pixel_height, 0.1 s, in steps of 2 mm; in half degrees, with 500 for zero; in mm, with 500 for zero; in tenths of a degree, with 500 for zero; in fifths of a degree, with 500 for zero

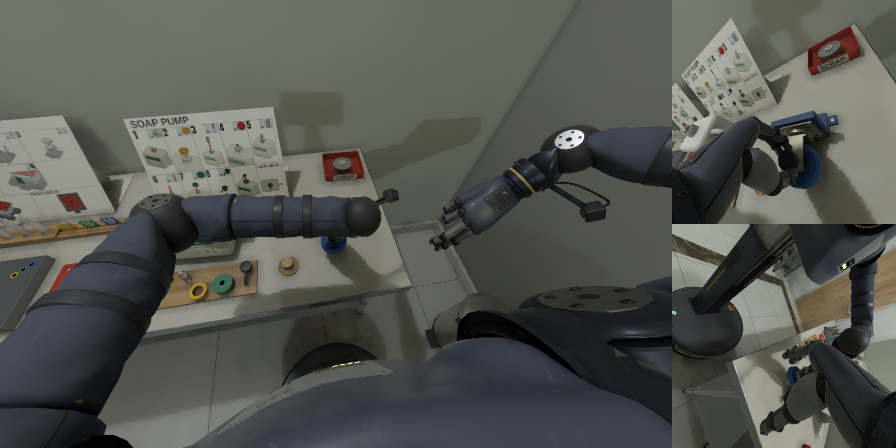R 256 411 272, -22 94 27, -77 0 -64, 96, tips 15 -8 124, 24 102 125, 6 102 126, -10 40 66, -22 39 60. L -7 511 330, 0 100 0, 59 0 -81, 24, tips 16 -27 124, 24 -66 125, 6 -65 126, -10 -43 56, -22 -41 51. Base. Head -16 55. Camera 1415, 0 82 57, 100 0 0

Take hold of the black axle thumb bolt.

R451228502500500500499t500500500i500499500m500500500r500500500l501500500 L332232451500556500485t501483495i497511497m500507498r500500500l501501501 B500500500
